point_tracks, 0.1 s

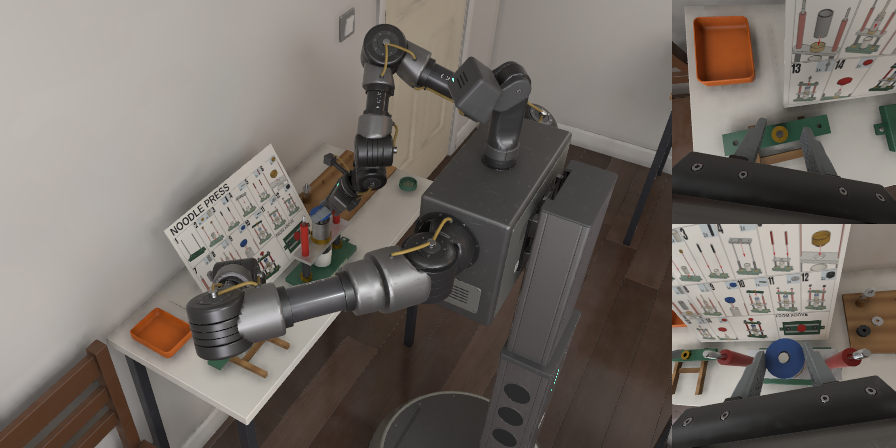R -40 -33 1753, -59 45 68, 35 -61 71, 49. L -242 226 1624, -29 42 86, 79 -41 46, 48. Base. Camera 1322, -1 -75 -66
0: (347.6, 187.6, 1.671)
1: (314.4, 218.3, 1.728)
2: (324.4, 202.1, 1.777)
10: (241.4, 302.3, 1.520)
11: (245.1, 311.7, 1.639)
12: (220.5, 325.1, 1.608)
base: (0.000, 0.000, 0.000)

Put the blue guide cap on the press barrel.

0: (347.1, 188.9, 1.675)
1: (315.2, 218.5, 1.735)
2: (323.6, 204.9, 1.777)
10: (241.4, 302.3, 1.520)
11: (245.1, 311.6, 1.639)
12: (220.5, 325.0, 1.608)
